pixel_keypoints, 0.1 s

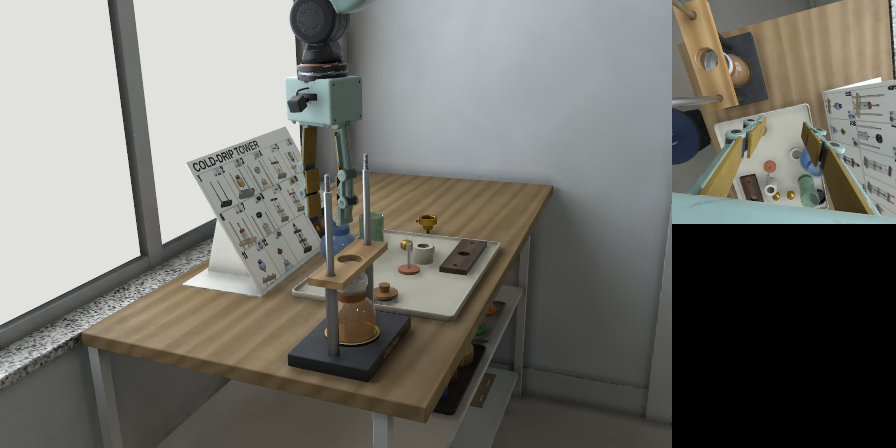R -15 -30 1259, 4 95 30, -70 -19 69, 72. Camera 546, -3 -95 -31

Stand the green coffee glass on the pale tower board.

R500376539517474538488460540
